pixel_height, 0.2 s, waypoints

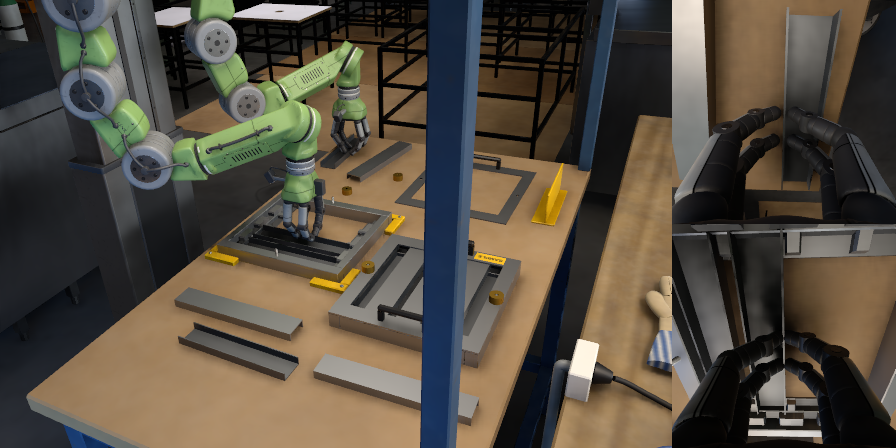R -104 688 1178, -1 100 -2, 45 2 89, 0, tips 18 -7 146, 18 7 147, -18 7 146, -18 -7 146. L 6 690 1649, 0 100 0, -90 0 44, 7, tips 18 12 146, 18 -11 147, -18 -12 146, -18 12 146. Base. Camera 709, -3 49 87, 100 5 0

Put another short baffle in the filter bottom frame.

R304232020500500500500t500499499i500501499m500501499r500499499 L350147020500500500493t500496500i500505500m500504500r500496500 B500500500
